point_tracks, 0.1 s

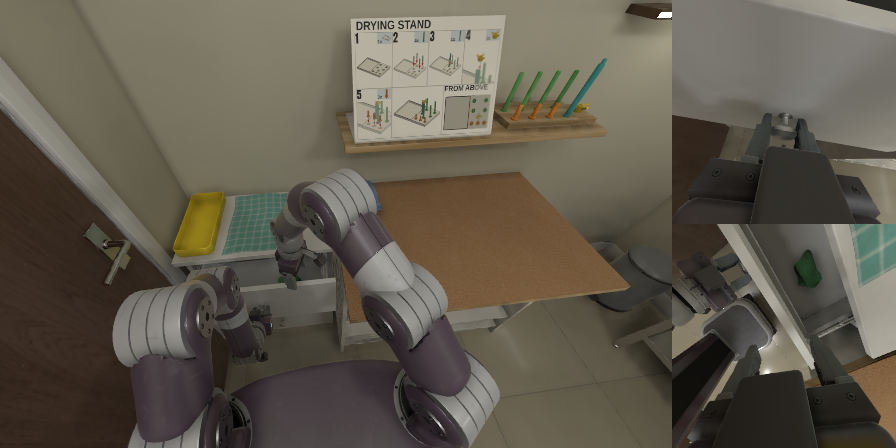R -120 153 778, -1 66 75, 23 -73 64, 71. L -262 308 902, -12 -14 98, 99 -9 10, 34. Base. Camera 1536, 0 -66 -75
0: (291.0, 250.4, 0.688)
1: (290.4, 286.6, 0.749)
2: (300.4, 260.9, 0.808)
10: (253.9, 329.1, 0.784)
11: (268.4, 309.4, 0.905)
12: (252.7, 311.4, 0.900)
base: (0.000, 0.000, 0.000)

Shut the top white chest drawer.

0: (301.0, 253.3, 0.673)
1: (297.4, 289.4, 0.735)
2: (311.3, 264.2, 0.791)
10: (256.5, 313.5, 0.818)
11: (268.9, 296.5, 0.938)
12: (256.7, 298.0, 0.934)
